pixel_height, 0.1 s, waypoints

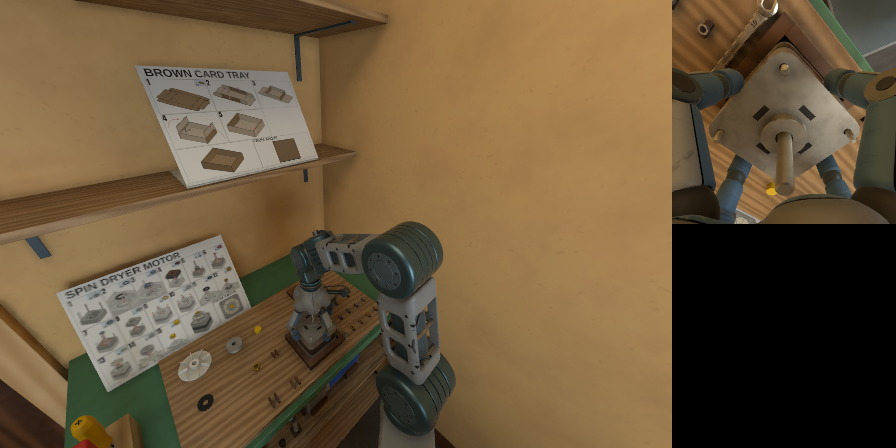R -69 629 483, 0 100 0, -74 0 -68, 104, tips 0 -61 157, 61 0 158, 0 62 158, -62 0 158. Base. Camera 731, 0 50 87, 100 0 0

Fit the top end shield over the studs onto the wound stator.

R312320112500500500511t500493500i506500500m500506500r494500500 B501500500
